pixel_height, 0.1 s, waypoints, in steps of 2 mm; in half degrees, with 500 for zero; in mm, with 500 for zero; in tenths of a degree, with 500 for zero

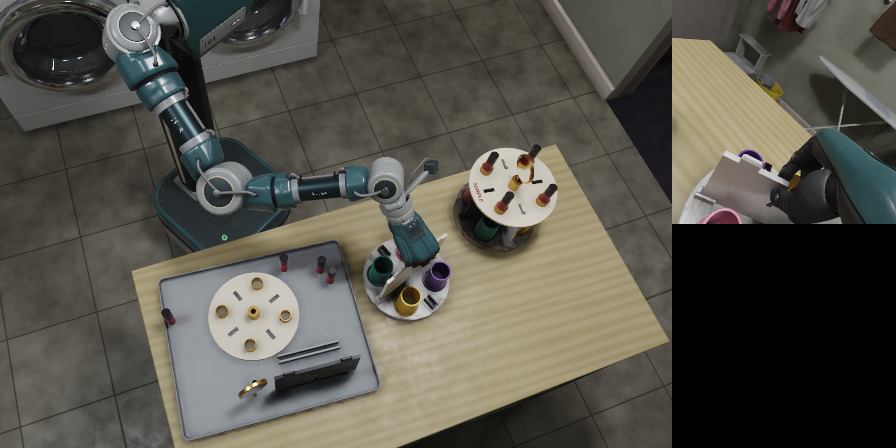R 262 1216 485, 13 99 -4, 58 -10 -81, 0, tips 15 39 124, 17 54 126, 6 45 63, -10 43 56, -22 42 51. Base. Camera 2175, 6 91 42, 100 -7 0

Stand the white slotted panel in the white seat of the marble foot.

R418256476500500501500t504523490i503477489m500500501r500499500l500500500 B500500500
